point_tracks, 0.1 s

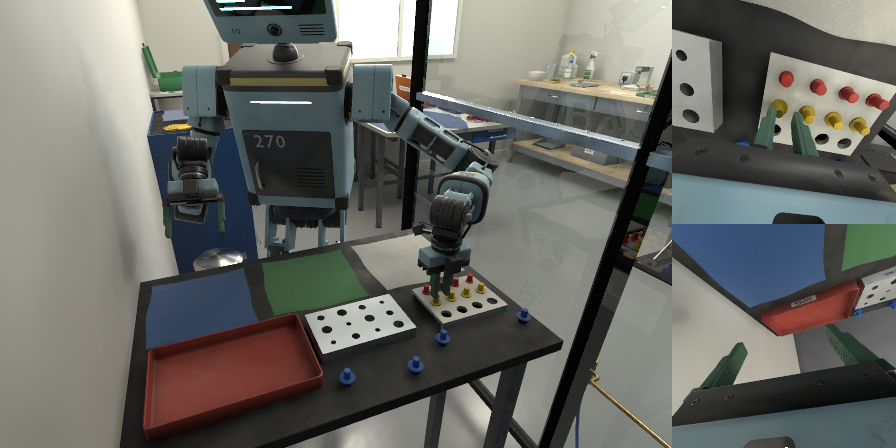R -335 15 934, 13 96 -25, 98 -9 16, 110. L 251 162 945, 2 89 45, 93 -18 31, 22. Base. Camera 629, -2 -89 -45
0: (192.6, 182.4, 0.964)
1: (165.6, 231.9, 0.923)
2: (222.4, 226.9, 0.944)
10: (444.3, 247.1, 0.891)
11: (446.5, 288.1, 0.951)
12: (431.6, 292.2, 0.938)
base: (0.000, 0.000, 0.000)

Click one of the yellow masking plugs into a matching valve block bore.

0: (192.6, 182.4, 0.964)
1: (165.7, 232.0, 0.923)
2: (222.4, 227.0, 0.944)
10: (444.3, 247.1, 0.890)
11: (446.5, 288.1, 0.951)
12: (431.6, 292.2, 0.938)
